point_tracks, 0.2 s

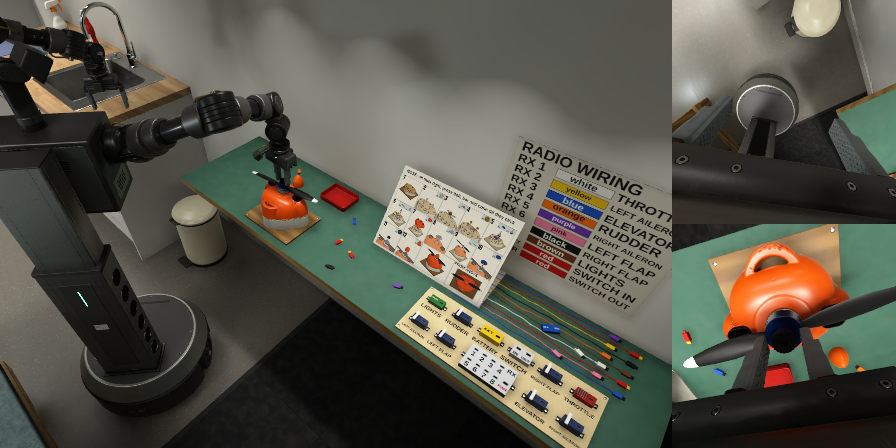R -189 -160 1524, 0 73 69, -74 -47 49, 36. L -883 -464 1674, 0 72 69, 99 -7 8, 110. Base. Camera 1113, 0 -72 -69
0: (279.2, 149.7, 1.442)
1: (287.4, 181.4, 1.510)
2: (276.8, 174.8, 1.538)
10: (98.1, 75.0, 1.591)
11: (126.8, 103.7, 1.679)
12: (92.5, 105.3, 1.669)
base: (0.000, 0.000, 0.000)

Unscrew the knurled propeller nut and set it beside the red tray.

0: (279.1, 149.7, 1.442)
1: (282.8, 179.7, 1.518)
2: (280.9, 176.6, 1.531)
10: (98.1, 75.1, 1.591)
11: (126.8, 103.8, 1.679)
12: (92.4, 105.3, 1.669)
